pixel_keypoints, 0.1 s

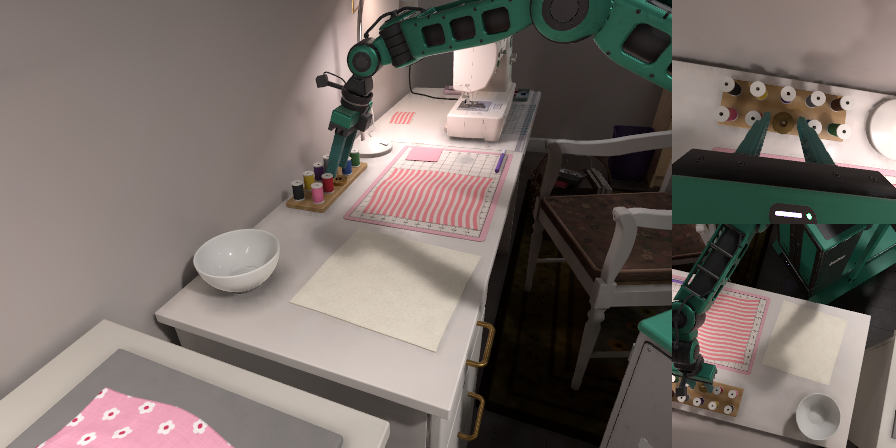R 2 -140 1074, -23 75 62, 42 -49 76, 51. Camera 1241, -8 -86 -51

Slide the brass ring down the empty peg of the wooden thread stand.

R513321475495398477507382478
